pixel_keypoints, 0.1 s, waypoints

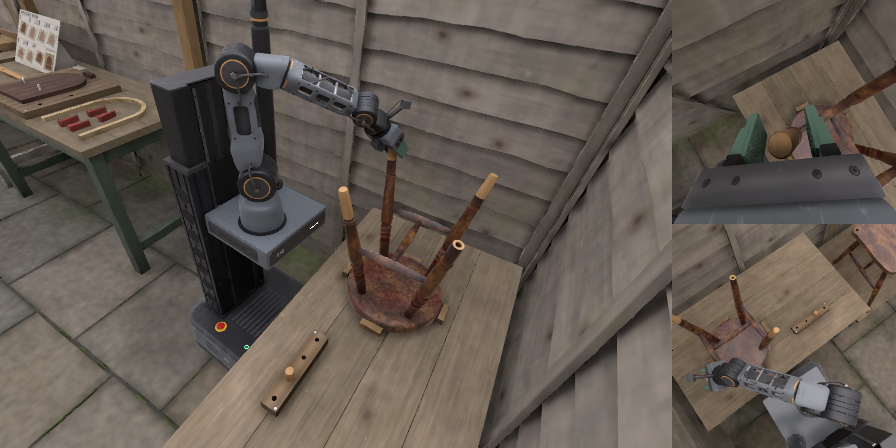R 185 -231 1072, 56 40 72, 60 40 -69, 49. Base. Camera 944, 6 -76 -65

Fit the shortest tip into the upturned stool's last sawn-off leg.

R540352501550382503568392497 B500500501
